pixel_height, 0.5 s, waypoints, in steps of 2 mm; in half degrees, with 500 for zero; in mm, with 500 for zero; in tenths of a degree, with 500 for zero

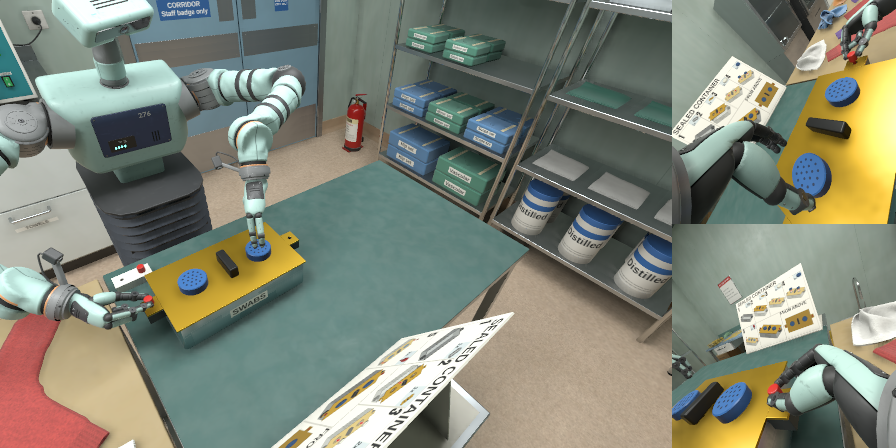R -333 579 423, 75 31 59, 60 7 -80, 4, tips 12 28 105, 14 50 107, 5 38 53. L -145 534 591, 0 100 0, -25 0 97, 67, tips 13 1 105, 18 -79 105, 3 -79 105. Base. Camera 1517, 4 65 76, 100 -6 0

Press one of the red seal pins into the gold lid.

R144302466500500500496t501512496i501488496 L255230491t500500500i500500500m500500500 B500500500
